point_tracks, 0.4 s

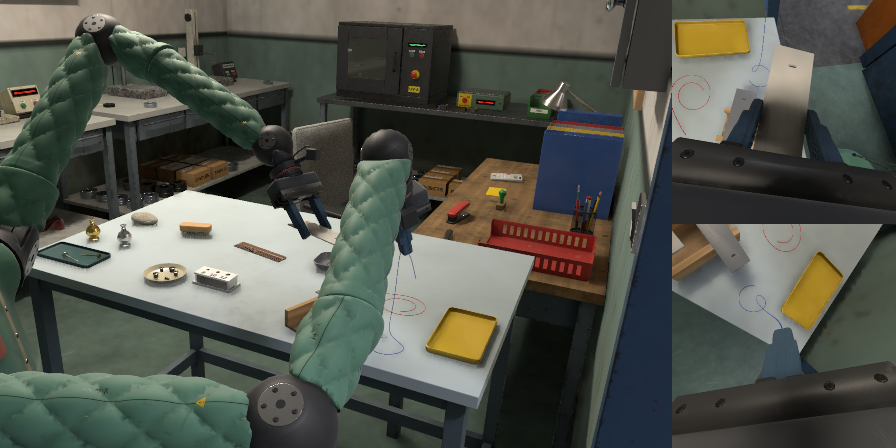R 131 44 1129, 22 77 60, 88 -43 23, 0. L -43 11 1244, 45 87 -21, -73 21 -65, 49. Camera 676, 3 -94 -35
0: (394.2, 195.9, 1.057)
1: (399.8, 248.4, 1.127)
2: (408.7, 243.8, 1.131)
10: (289.5, 179.4, 1.270)
11: (301.6, 232.1, 1.221)
12: (326.5, 224.8, 1.267)

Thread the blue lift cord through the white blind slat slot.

0: (389.8, 167.3, 1.035)
1: (398.6, 217.8, 1.115)
2: (408.7, 214.3, 1.114)
10: (291.9, 155.7, 1.256)
11: (304.9, 207.9, 1.209)
12: (328.8, 201.7, 1.252)
